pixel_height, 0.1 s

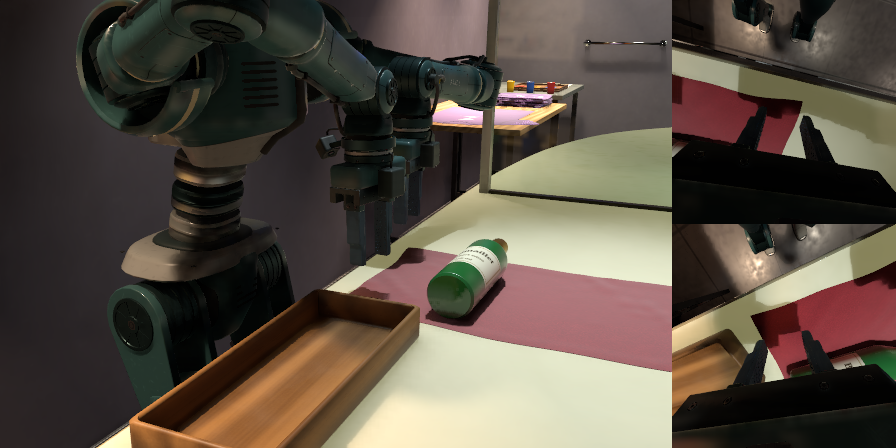R 45 296 927, 3 100 -4, 60 2 80, 48. L 112 293 1119, 0 100 0, 44 0 90, 46. Base. Camera 363, 0 27 96, 100 0 0

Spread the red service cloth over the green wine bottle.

R356269038503486502500 L405233037499500500500
